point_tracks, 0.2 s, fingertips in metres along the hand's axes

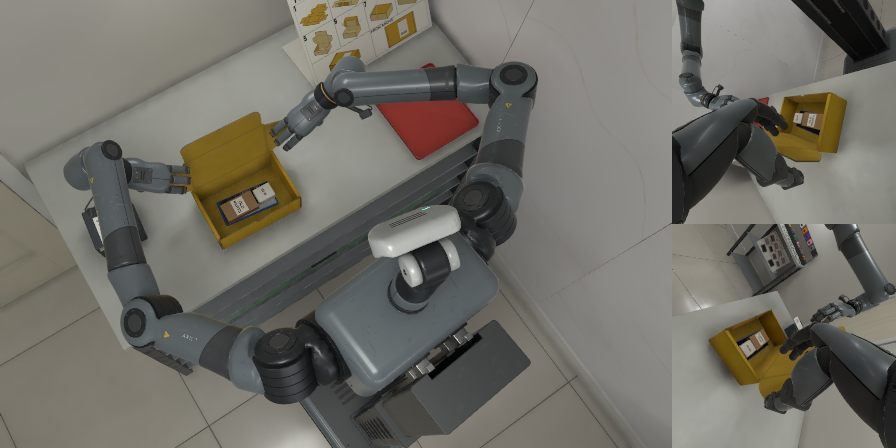R -96 -222 1518, -33 13 94, -70 63 -33, 68, tips 17 4 124, 27 89 125, 6 89 125, -16 89 121. L -401 -96 1453, 2 -6 100, -100 -9 1, 68, tips 17 -5 124, 27 -89 125, 6 -90 125, -16 -90 121. Base. Camera 1572, 4 -33 -94
0: (309.9, 118.2, 1.405)
1: (308.5, 121.9, 1.532)
2: (282.6, 143.1, 1.503)
3 thumb: (0.017, 0.004, 0.124)
4 index: (0.027, 0.089, 0.125)
5 middle: (0.006, 0.089, 0.125)
6 ring: (-0.016, 0.089, 0.121)
10: (147.6, 181.9, 1.333)
11: (145.3, 180.3, 1.454)
12: (182.8, 183.8, 1.452)
13 thumb: (0.017, -0.005, 0.124)
14 index: (0.027, -0.089, 0.125)
15 middle: (0.006, -0.090, 0.125)
16 ring: (-0.016, -0.090, 0.121)
base: (0.000, 0.000, 0.000)

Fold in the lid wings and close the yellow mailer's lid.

0: (307.6, 109.6, 1.409)
1: (301.2, 112.2, 1.534)
2: (281.2, 138.0, 1.503)
3 thumb: (0.017, 0.005, 0.124)
4 index: (0.028, 0.089, 0.125)
6 ring: (-0.017, 0.089, 0.121)
10: (147.5, 182.0, 1.333)
11: (145.1, 180.4, 1.453)
12: (182.7, 183.9, 1.452)
13 thumb: (0.017, -0.004, 0.124)
14 index: (0.028, -0.089, 0.125)
16 ring: (-0.017, -0.090, 0.121)
